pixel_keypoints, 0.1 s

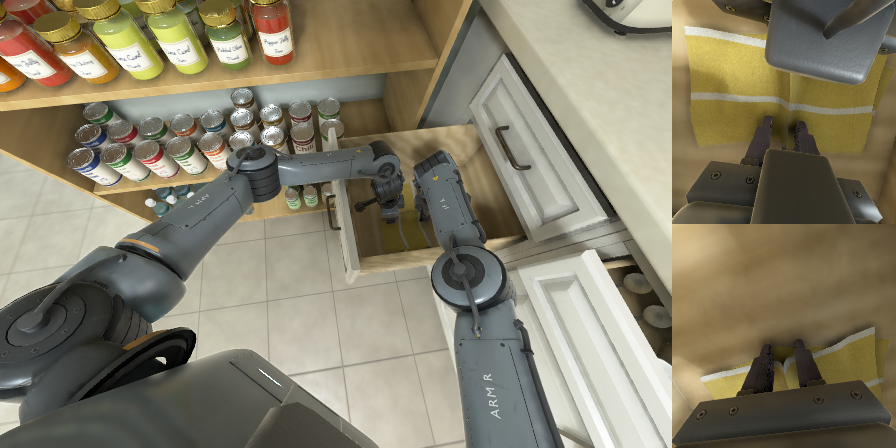R 305 -37 780, 14 36 92, 0 93 -36, 31. L 187 -31 777, 26 34 90, 3 93 -36, 34. Base. Head 31 69. Camera 1180, 0 -36 -93

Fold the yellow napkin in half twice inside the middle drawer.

R594461506584477503586492508 L550465505552495507551479502 B500500500
